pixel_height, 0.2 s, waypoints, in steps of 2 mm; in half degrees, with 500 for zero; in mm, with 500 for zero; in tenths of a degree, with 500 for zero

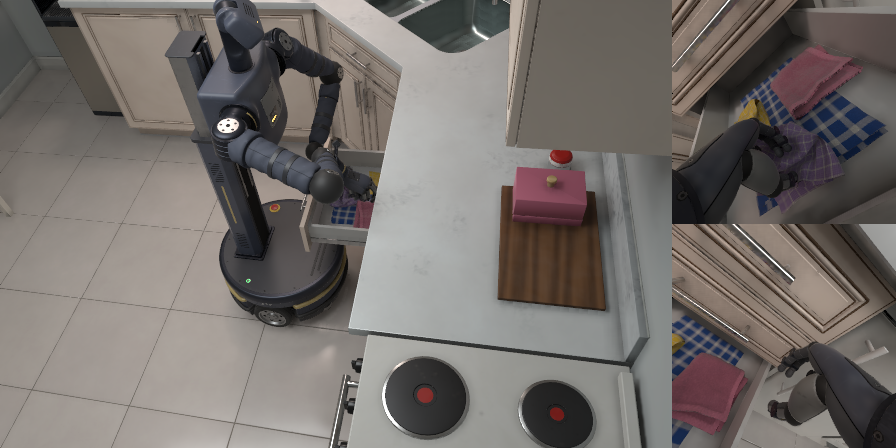R -72 1504 1355, 7 100 -2, 98 -7 -21, 44, tips 15 17 125, 24 76 126, 6 76 125, -10 40 66, -22 40 59. L -157 1717 1581, -3 100 1, -98 -3 21, 28, tips 15 -25 125, 24 -68 125, 6 -68 125, -10 -40 66, -21 -39 60. Base. Camera 2196, -9 77 64, 99 11 0

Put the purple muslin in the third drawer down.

R363197346500499500499t500500500i500500500m500500500r500500500l500500500 L344192238500500500499t500499499i500500500m500499500r500500500l501500500 B500500500
